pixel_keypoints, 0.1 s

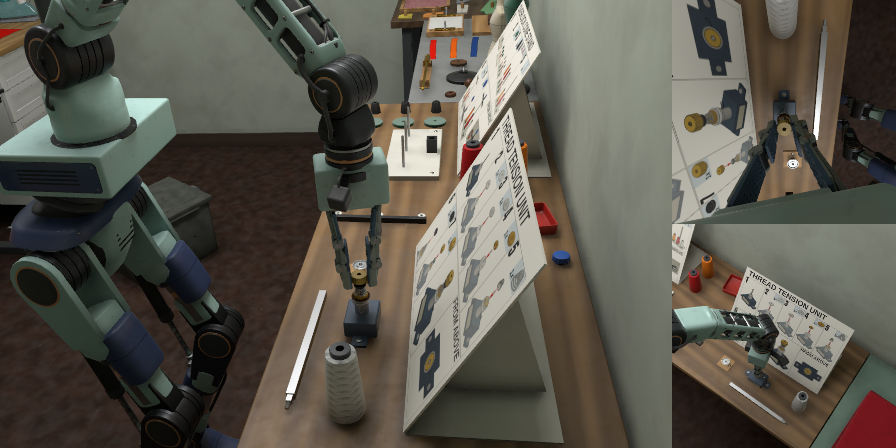R 33 70 947, 9 86 51, -99 12 -3, 23. Base. Camera 654, -8 -85 -52

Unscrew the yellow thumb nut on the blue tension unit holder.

R515463502530563510510576495 B500500500
